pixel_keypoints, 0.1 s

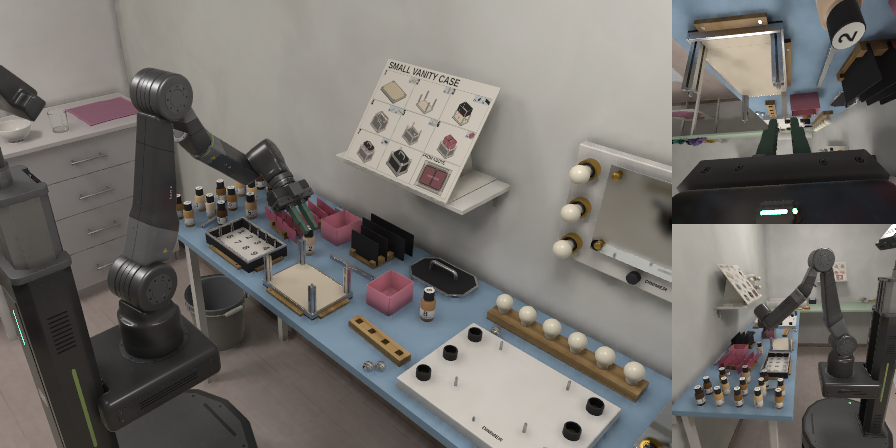R -70 8 1516, 52 83 -19, 74 -33 58, 18. Base. Camera 908, 0 -87 -50

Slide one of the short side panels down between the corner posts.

R469442511487503514497495514 B500500500
